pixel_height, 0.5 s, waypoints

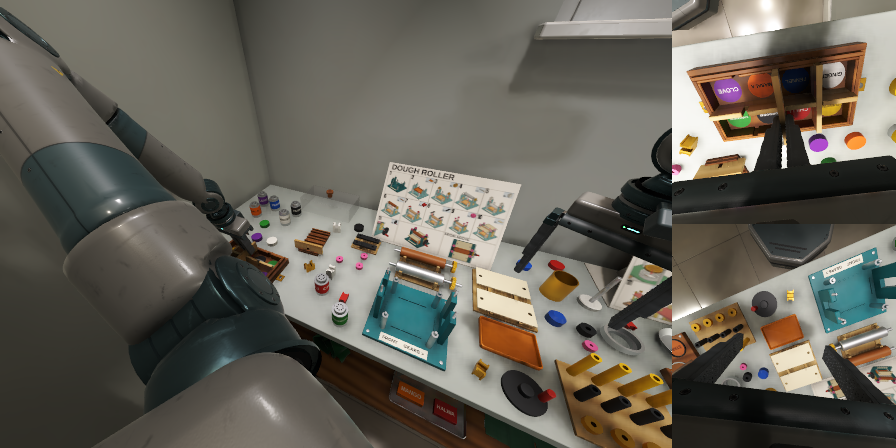R 408 341 240, 0 100 0, -58 0 81, 128. L -300 549 551, 11 97 23, -91 0 42, 7. Base. Head 55 38. Camera 607, 0 62 78, 100 0 0

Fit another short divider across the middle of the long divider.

R564289266500500500500 L250252040500500500493 B500500500
